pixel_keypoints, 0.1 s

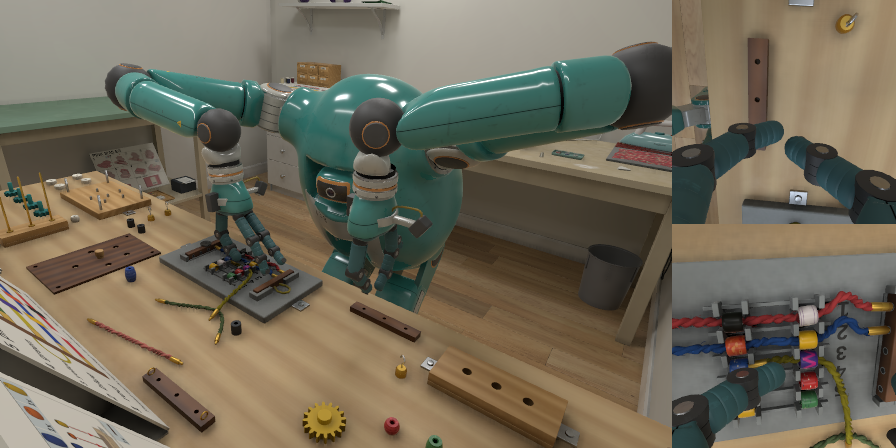R -183 61 792, 7 94 33, 79 16 -59, 83, tips 0 -8 142, 12 102 130, -12 82 143. L 51 87 634, 0 88 47, -61 37 -70, 48, tips 0 9 145, 12 -9 146, -12 -103 128. Base. Camera 434, 4 -91 -42

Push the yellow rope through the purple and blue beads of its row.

R393448487385533490422550485t500499500i500502498m500500500 L536478500519601497546568502t500500500i500500500m500500500 B500500500
